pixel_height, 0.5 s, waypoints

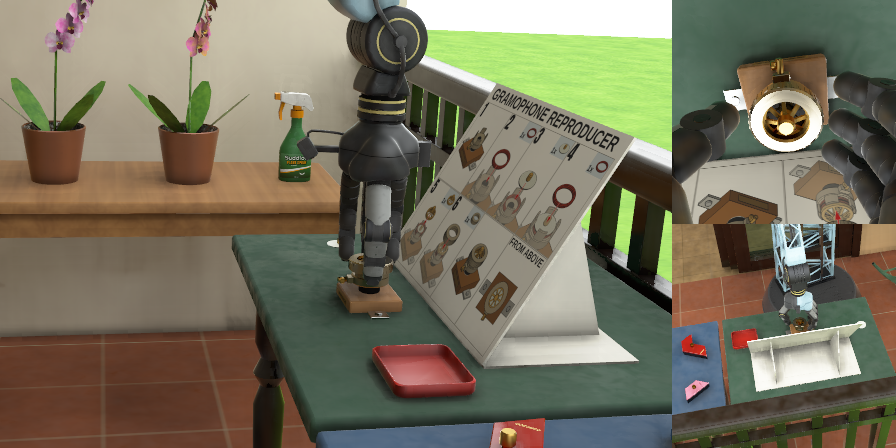R 66 387 1281, 0 100 0, -2 0 100, 69, tips 0 -47 176, 30 44 178, 0 45 178, -30 44 178. Camera 453, 1 26 96, 100 -5 0

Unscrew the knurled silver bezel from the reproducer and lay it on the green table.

R370253066499623500501t500500500i500500500m500499500r500500500
